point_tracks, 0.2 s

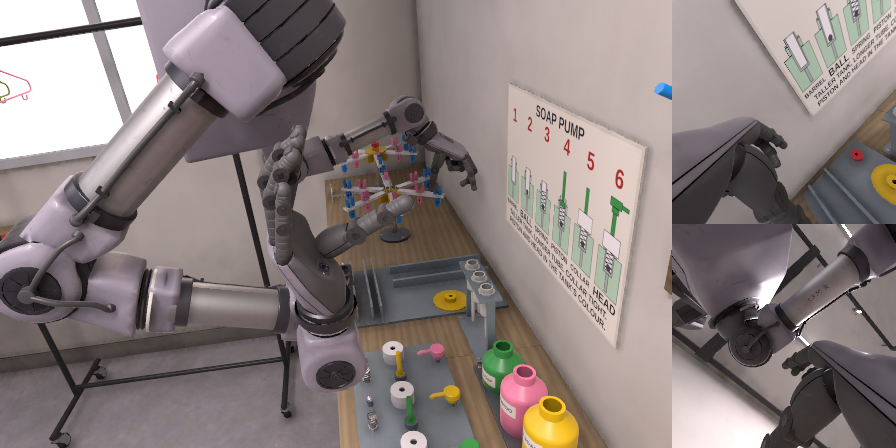R 13 -44 437, 54 -69 -48, -84 -45 -30, 96, tips 15 -12 123, 26 105 124, 5 106 125, -16 106 122, -40 102 103. L 294 -98 1213, 14 89 44, -98 5 19, 75, tips 15 5 125, 25 -98 126, 5 -72 121, -11 -40 66, -27 -38 60. Base. Camera 747, -14 -89 -44
0: (284.0, 260.7, 0.495)
1: (400.1, 204.5, 0.455)
2: (294.1, 142.6, 0.420)
3: (0.015, -0.012, 0.123)
4: (0.026, 0.105, 0.124)
5: (0.005, 0.106, 0.125)
6: (-0.016, 0.106, 0.122)
7: (-0.040, 0.102, 0.103)
10: (450.2, 138.4, 1.160)
11: (432.4, 185.6, 1.222)
12: (471.1, 183.0, 1.204)
13: (0.015, 0.005, 0.125)
14: (0.025, -0.098, 0.126)
15: (0.005, -0.072, 0.121)
16: (-0.011, -0.040, 0.066)
17: (-0.027, -0.038, 0.060)
base: (0.000, 0.000, 0.000)

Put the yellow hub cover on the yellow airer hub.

0: (284.1, 260.9, 0.495)
1: (400.1, 204.7, 0.455)
2: (294.2, 142.8, 0.420)
10: (450.2, 138.4, 1.160)
11: (428.3, 185.8, 1.224)
12: (475.4, 182.6, 1.202)
13: (0.015, 0.013, 0.123)
14: (0.026, -0.106, 0.124)
15: (0.005, -0.103, 0.125)
17: (-0.027, -0.038, 0.059)
